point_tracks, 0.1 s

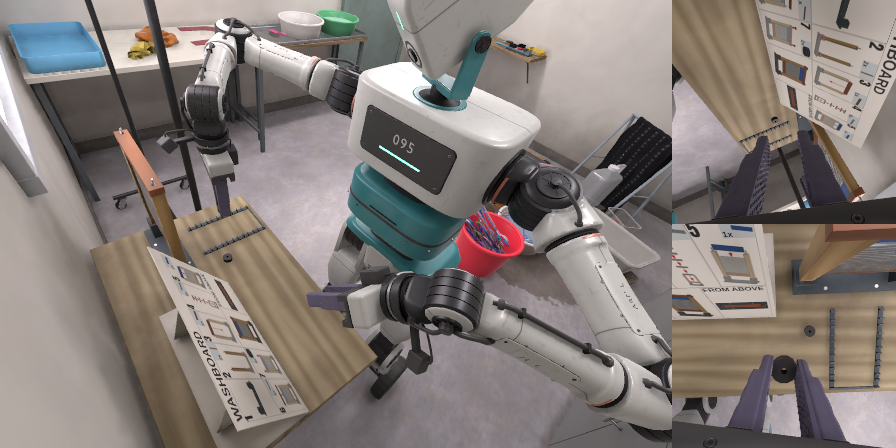R -273 -43 771, -12 70 70, -47 -67 58, 25. L -24 131 580, -65 15 75, -73 15 -66, 32. Base. Camera 832, 13 -70 -71
0: (215.3, 164.2, 0.687)
1: (224.7, 211.4, 0.758)
2: (219.9, 199.6, 0.784)
10: (369.6, 296.3, 0.490)
11: (310.5, 299.4, 0.562)
12: (332.2, 290.7, 0.597)
base: (0.000, 0.000, 0.000)

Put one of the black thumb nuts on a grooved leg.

0: (197.5, 148.7, 0.645)
1: (207.9, 196.3, 0.725)
2: (205.3, 191.0, 0.736)
10: (369.7, 296.6, 0.490)
11: (310.7, 299.6, 0.563)
12: (332.4, 290.9, 0.597)
